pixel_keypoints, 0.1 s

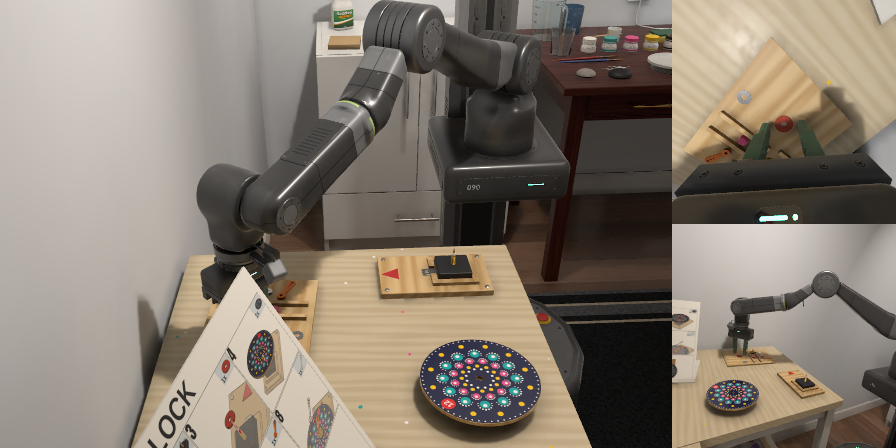R -130 154 1029, 3 86 51, -70 38 -60, 40. Camera 686, -3 -86 -51

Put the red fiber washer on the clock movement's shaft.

R405561506428645505398674505
